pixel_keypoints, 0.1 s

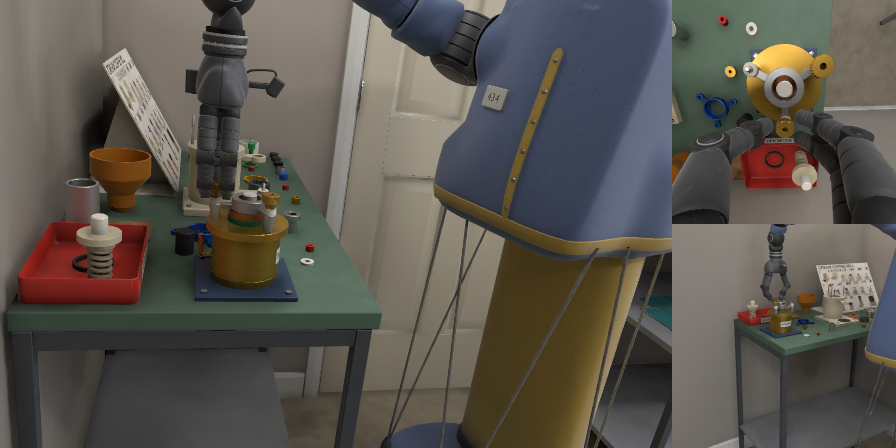R -174 -65 847, -12 94 33, 14 35 -93, 27, tips 0 -26 177, 15 23 178, -15 24 178. Camera 400, 13 -94 -33

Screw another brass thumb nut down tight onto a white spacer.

R385310499374425497388440502t500499500i500501500m500501500
